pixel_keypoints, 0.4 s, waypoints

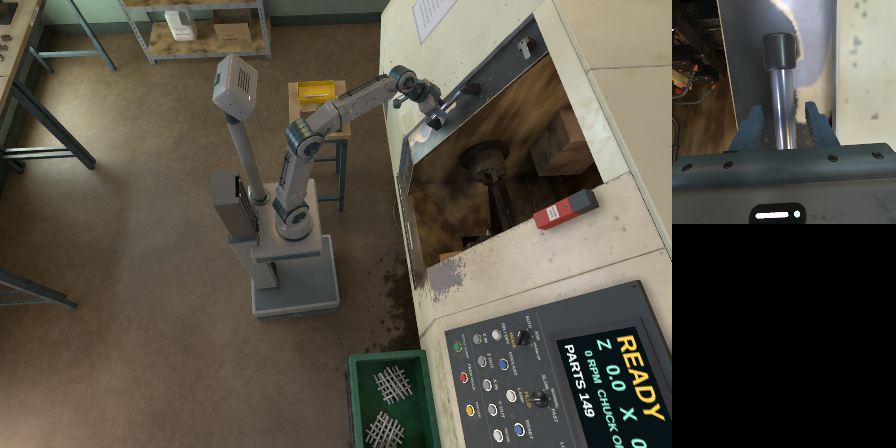R 370 -397 1340, 74 23 63, -8 -90 42, 46. Base. Camera 1545, 1 -42 -91

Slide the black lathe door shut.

R584305501606332507605324494 B500500500
